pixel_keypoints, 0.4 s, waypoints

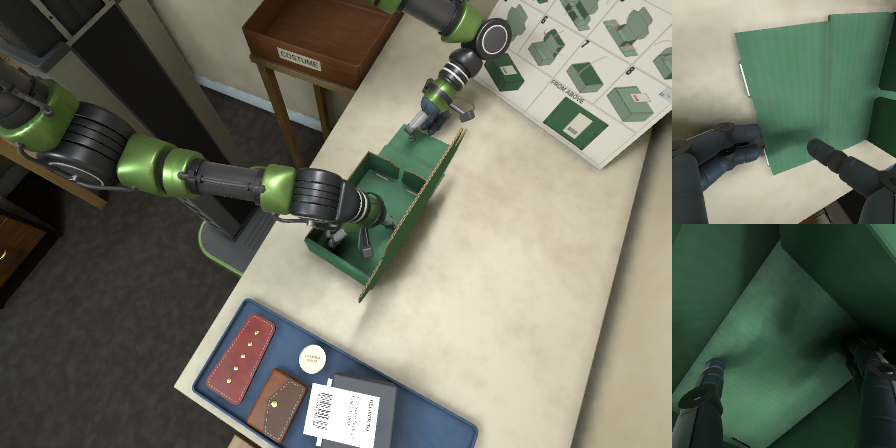R 59 25 729, 9 38 92, -97 22 1, 126, tips 0 -76 146, 12 76 146, -12 76 146. L 202 -213 817, -20 53 82, -73 49 -49, 44, tips 0 31 130, 12 -30 130, -12 -30 131. Base. Camera 706, -9 -37 -93

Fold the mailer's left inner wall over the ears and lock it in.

R523486520556507516495530517t500500499i500492503m500491504 L591304508568380501589365498t500501500i500499501m500500500 B500500500
